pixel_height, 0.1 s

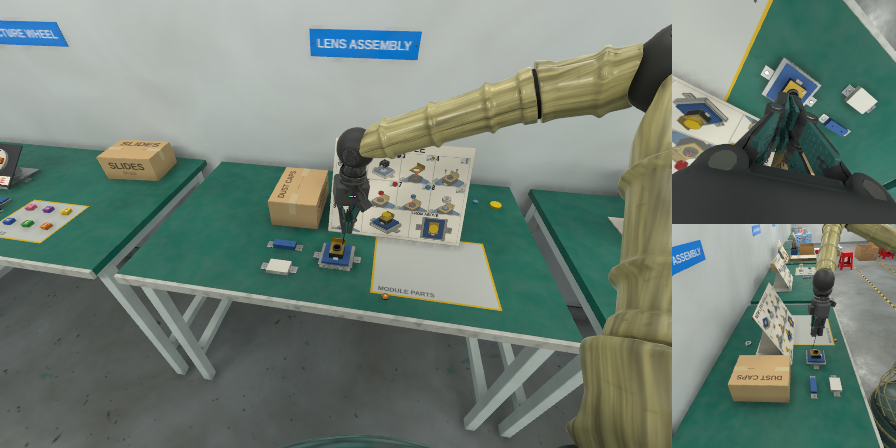R 27 524 612, -7 99 8, -99 -6 -13, 2. Base. Camera 667, 0 65 76, 100 0 0

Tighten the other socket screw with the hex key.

R345222143500500500499 B500500500
